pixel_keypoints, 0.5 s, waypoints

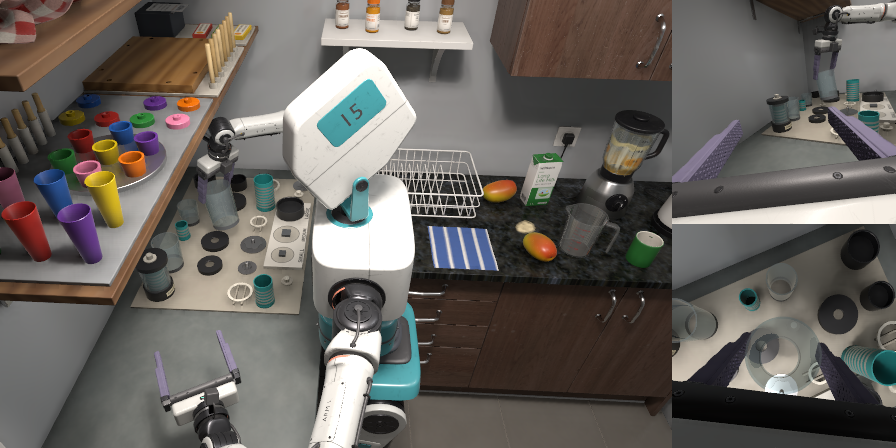R -393 -107 1553, -26 61 75, 58 -52 63, 97. L -333 281 1091, -43 -58 69, 90 -27 34, 128. Base. Camera 1105, 1 -77 -64

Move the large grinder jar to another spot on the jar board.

R370478404351526412379499411 L367747500 B500500500
